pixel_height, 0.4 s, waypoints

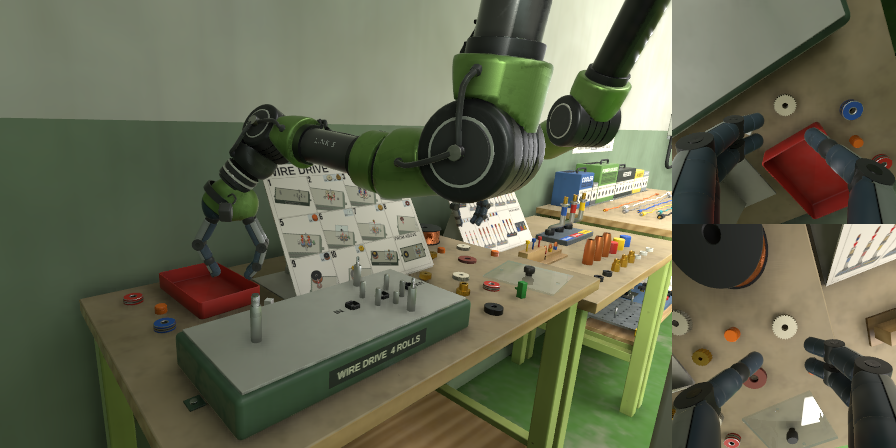R 389 270 1176, 0 100 0, 91 0 41, 41, tips 0 -30 146, 12 28 146, -12 28 146. L -169 249 674, 0 100 0, -100 0 -5, 41, tips 0 30 145, 12 -28 147, -12 -28 147. Base. Camera 360, 1 24 97, 100 -3 0

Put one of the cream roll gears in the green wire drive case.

R465219089500500499501t500501500i500500500m500500500 L230268109500500499501t500500500i500499500m500499500 B501500500
